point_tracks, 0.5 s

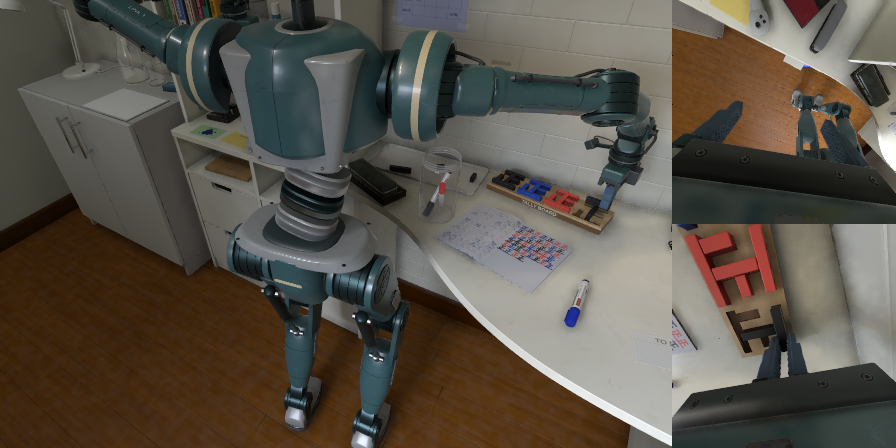R 693 -56 1130, 6 78 62, 71 -47 52, 10. L -247 -427 1185, 5 78 63, 92 20 -33, 110. Base. Camera 756, -5 -78 -63
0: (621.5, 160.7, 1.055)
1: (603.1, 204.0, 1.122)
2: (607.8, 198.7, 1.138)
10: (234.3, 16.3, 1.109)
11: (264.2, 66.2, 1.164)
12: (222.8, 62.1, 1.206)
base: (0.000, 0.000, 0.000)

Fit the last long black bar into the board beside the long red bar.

0: (619.7, 165.6, 1.064)
1: (602.3, 207.4, 1.134)
2: (605.4, 203.8, 1.144)
